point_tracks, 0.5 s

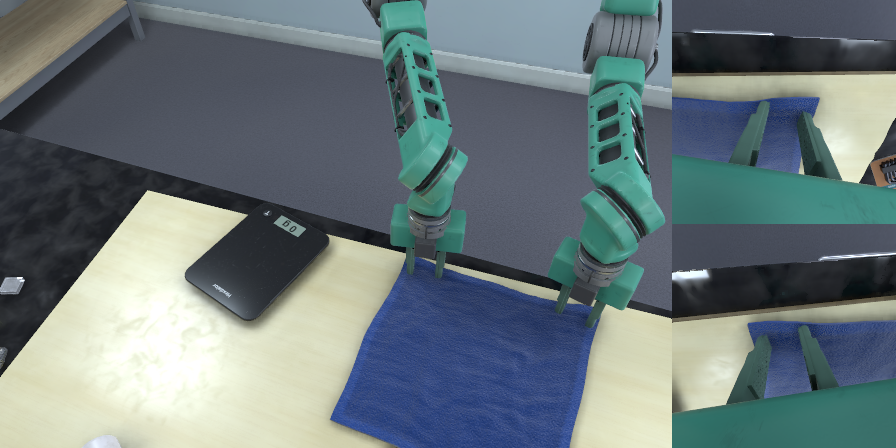R 152 81 984, 7 66 75, 98 11 -19, 36. L 377 145 907, 6 67 74, 81 40 -43, 37. Base. Camera 993, -7 -66 -74
0: (427.1, 224.3, 0.894)
1: (407.2, 268.3, 0.989)
2: (440.1, 272.5, 0.979)
10: (594.3, 268.8, 0.817)
11: (591.8, 323.6, 0.894)
12: (556.3, 306.6, 0.919)
base: (0.000, 0.000, 0.000)

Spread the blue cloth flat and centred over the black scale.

0: (427.0, 224.8, 0.897)
1: (407.1, 268.6, 0.992)
2: (440.1, 272.7, 0.981)
10: (593.9, 269.5, 0.819)
11: (590.1, 323.4, 0.897)
12: (557.2, 307.7, 0.920)
